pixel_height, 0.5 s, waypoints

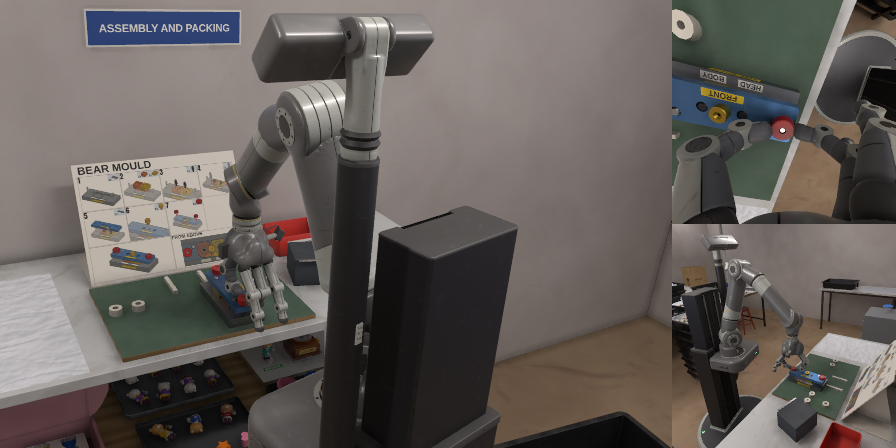R -155 747 1343, 0 100 0, 66 1 -75, 24, tips 0 -26 158, 30 98 175, 0 21 160, -30 95 176. Base. Camera 812, 2 38 92, 100 -6 0

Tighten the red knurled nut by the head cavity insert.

R244300066500418500511t500495501i500502499m500505500r500502500 B500500501
